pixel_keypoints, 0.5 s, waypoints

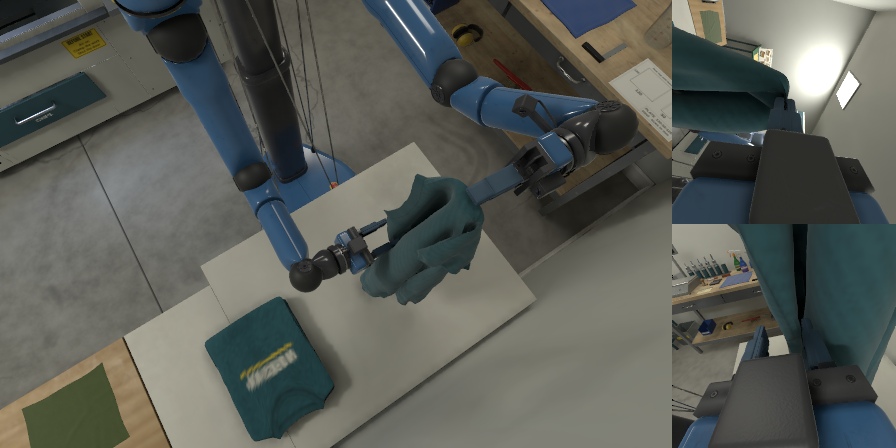R 125 23 888, 86 -41 31, 49 83 -26, 46. L 207 -43 542, -89 45 -5, -8 -26 -96, 2. Base. Camera 1243, 0 -30 -95

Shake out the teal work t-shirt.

R508545500 L709401500641452503637458495 B500500500
